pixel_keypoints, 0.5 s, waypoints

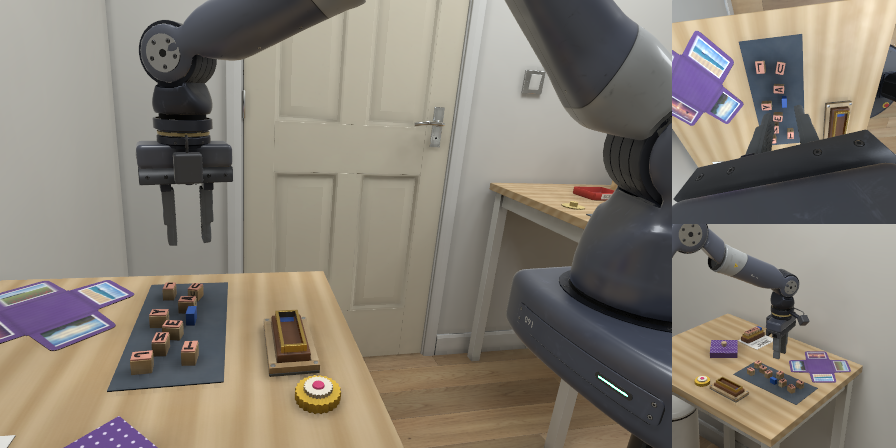R -196 13 583, -5 95 30, 92 -8 39, 32. Camera 322, 6 -95 -30

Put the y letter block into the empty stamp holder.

R301438460286574472328575453
